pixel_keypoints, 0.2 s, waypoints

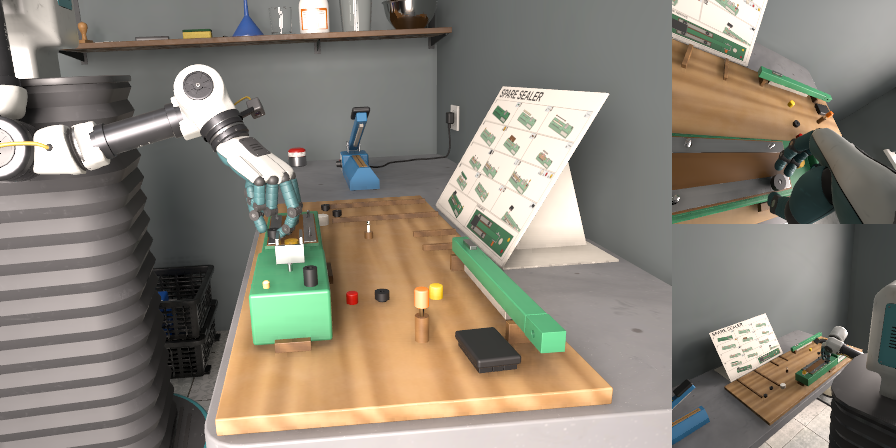R -94 3 827, 4 96 27, 86 10 -50, 26, tips 15 25 124, 24 66 125, 6 67 125, -10 40 61, -21 40 56. Base. Camera 315, -5 -96 -27

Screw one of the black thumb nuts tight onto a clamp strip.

R431382498423502486450500512t500502500i500499500m500499500r500500504l500500503 B500500500
